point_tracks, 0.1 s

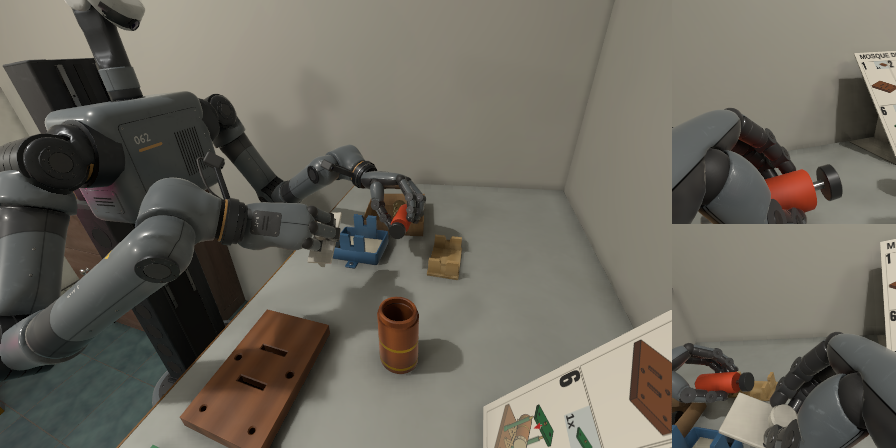R -28 9 515, 46 21 86, 88 1 -47, 16, tips 17 30 123, 25 62 124, 6 64 124, -14 43 57. L 132 -10 621, 20 93 -30, -79 33 52, 29, tips 16 -25 123, 26 -70 125, 6 -71 124, -14 -67 121. Base. Camera 1204, -11 -87 -48
0: (274.1, 211.5, 0.411)
1: (309.7, 228.4, 0.523)
2: (328.1, 228.7, 0.506)
3: (0.017, 0.030, 0.123)
4: (0.025, 0.062, 0.124)
5: (0.006, 0.064, 0.124)
6: (-0.014, 0.043, 0.057)
10: (384.8, 166.8, 0.657)
11: (388.8, 222.3, 0.634)
12: (410.3, 214.1, 0.609)
13: (0.016, -0.025, 0.123)
14: (0.026, -0.070, 0.125)
15: (0.006, -0.071, 0.124)
16: (-0.014, -0.067, 0.121)
base: (0.000, 0.000, 0.000)

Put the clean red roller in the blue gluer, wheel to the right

0: (274.0, 211.6, 0.411)
1: (313.3, 228.5, 0.519)
2: (324.2, 228.7, 0.509)
3: (0.020, 0.057, 0.113)
4: (0.024, 0.048, 0.119)
5: (0.006, 0.048, 0.117)
6: (-0.013, 0.043, 0.057)
10: (361.8, 165.8, 0.673)
11: (367.6, 219.3, 0.652)
12: (381.4, 214.1, 0.634)
13: (0.020, -0.050, 0.115)
14: (0.025, -0.054, 0.120)
15: (0.006, -0.063, 0.122)
16: (-0.015, -0.065, 0.120)
